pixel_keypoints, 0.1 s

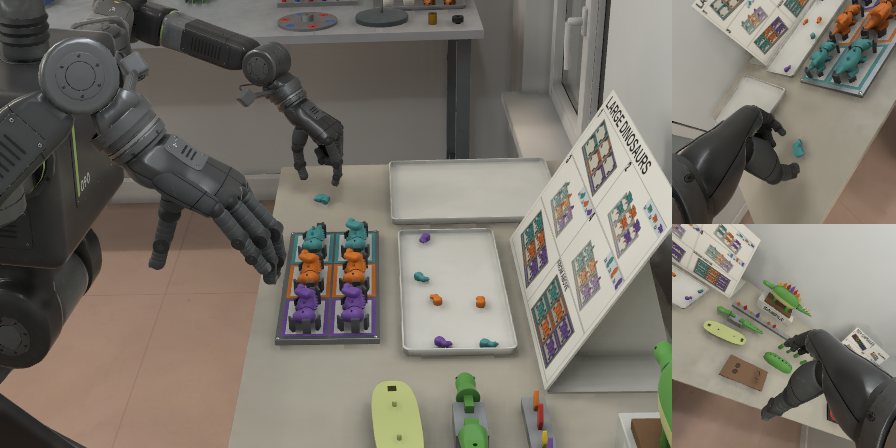R -119 35 1021, 4 89 46, 99 2 -12, 96, tips 15 -12 123, 21 106 124, 4 106 125, -13 107 122, -28 104 102. L -30 -86 1876, 5 89 46, -88 -18 44, 32, tips 15 -14 125, 15 -79 126, 6 -44 74, -10 -40 66, -21 -39 60. Base. Camera 827, -4 -89 -46

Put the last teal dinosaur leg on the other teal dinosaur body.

R368385500323550500437554500 L480340502471429501496435502t500500500i500500500m500500500r500500500l500500500 B500500500
